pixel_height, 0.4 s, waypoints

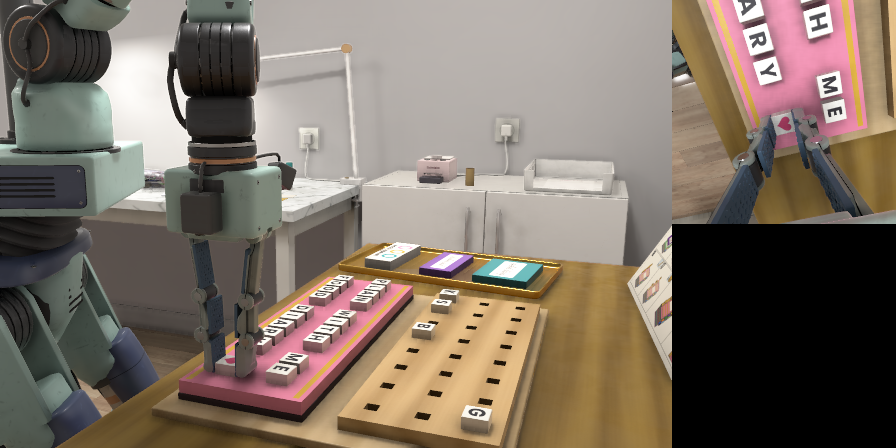R -105 255 630, 0 100 0, 93 0 -36, 22. Base. Camera 307, 0 20 98, 100 0 0

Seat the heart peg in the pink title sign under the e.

R229350052501500500515 B500500500
